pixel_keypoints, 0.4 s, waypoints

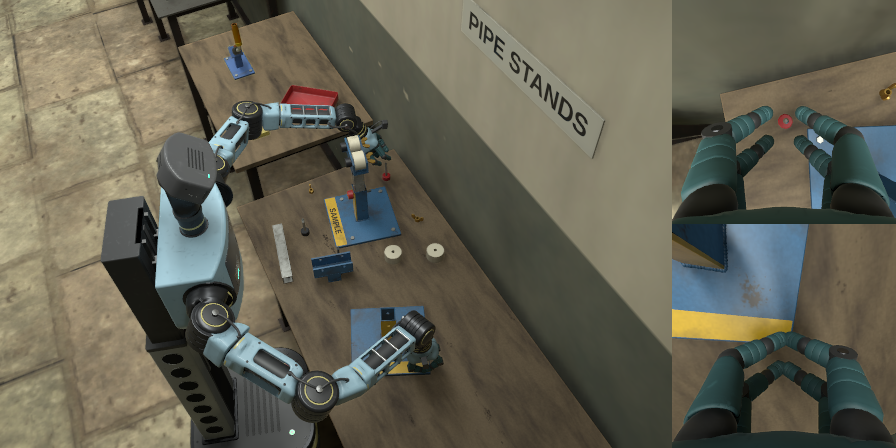R 236 370 1695, 20 55 81, 97 -23 -8, 0, tips 19 -3 127, 19 7 127, -19 4 125, -19 -5 128. L 154 -227 2123, 56 46 68, 15 76 -64, 22, tips 19 19 131, 19 -19 131, -19 -19 131, -19 19 131. Base. Camera 2375, -8 -63 -77

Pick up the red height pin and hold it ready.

R583679500582706500593704500t500494502i500506502m500506503r500495502 L526368499546406498544390501i500500500m500500500r500500500 B500500500
